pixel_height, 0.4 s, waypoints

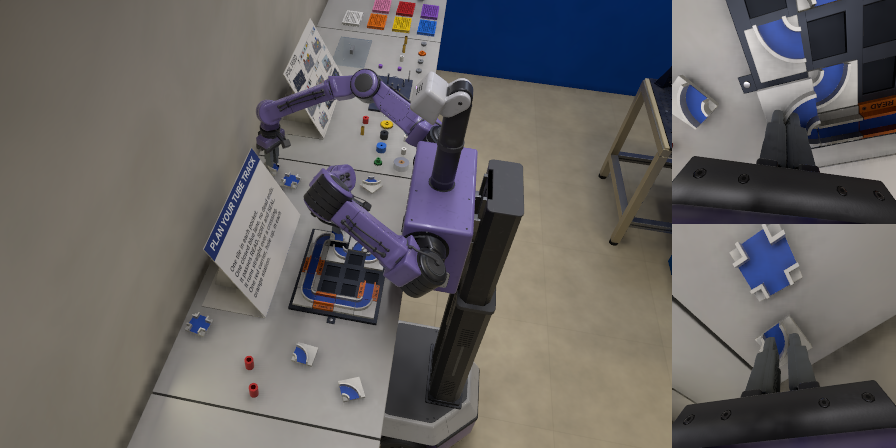R -183 1367 1587, 0 100 0, -63 0 -78, 15. L 47 1358 1265, 0 100 0, -59 0 -81, 6. Base. Camera 1425, 2 73 69, 100 -3 0

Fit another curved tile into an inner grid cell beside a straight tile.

R271164040500499500500 L337229056500500500494
